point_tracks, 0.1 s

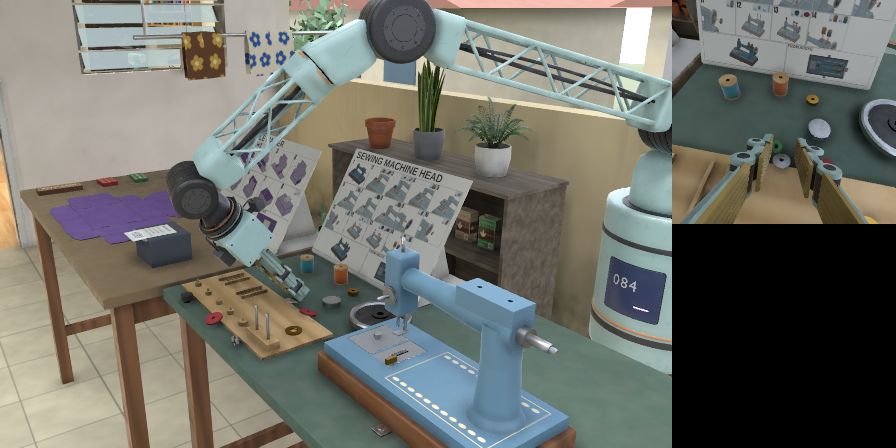R -97 135 1358, 50 59 64, 62 28 -74, 36. Base. Camera 610, -1 -95 -32
0: (259.1, 254.5, 1.282)
1: (283.8, 280.5, 1.379)
2: (298.1, 289.3, 1.338)
base: (0.000, 0.000, 0.000)

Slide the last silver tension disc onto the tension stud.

0: (256.9, 259.8, 1.282)
1: (281.9, 285.1, 1.379)
2: (296.3, 294.1, 1.338)
